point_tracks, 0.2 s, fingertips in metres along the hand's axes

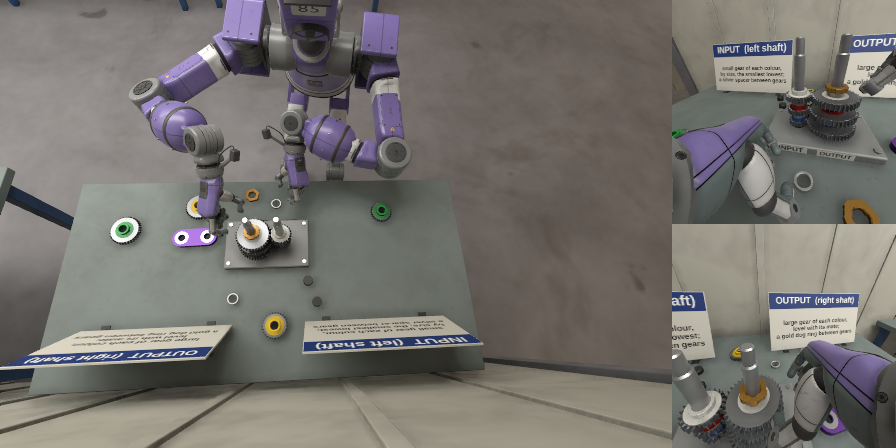R -271 -5 847, 38 53 76, -46 82 -34, 35, tips 15 12 111, 15 82 112, 6 43 74, -10 40 66. L -162 -92 981, -47 54 70, -53 -81 27, 27, tips 16 -18 107, 16 -76 107, 7 -43 74, -10 -40 66. Base. Camera 944, 6 -35 -93
0: (202.4, 194.5, 0.755)
1: (239.5, 212.9, 0.856)
2: (227.9, 229.7, 0.837)
3 thumb: (0.015, 0.012, 0.111)
4 index: (0.015, 0.082, 0.112)
5 middle: (0.006, 0.043, 0.074)
6 ring: (-0.010, 0.040, 0.066)
10: (297.8, 167.9, 0.897)
11: (279.2, 187.6, 0.988)
12: (286.5, 199.4, 0.975)
13 thumb: (0.016, -0.018, 0.107)
14 index: (0.016, -0.076, 0.107)
15 middle: (0.007, -0.043, 0.074)
16 ring: (-0.010, -0.040, 0.066)
base: (0.000, 0.000, 0.000)

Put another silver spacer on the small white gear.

0: (202.5, 194.5, 0.755)
1: (239.6, 212.8, 0.856)
2: (227.9, 229.7, 0.837)
6 ring: (-0.010, 0.040, 0.065)
10: (297.3, 167.4, 0.900)
11: (279.1, 187.3, 0.991)
12: (286.4, 198.8, 0.978)
13 thumb: (0.017, -0.018, 0.106)
14 index: (0.016, -0.075, 0.107)
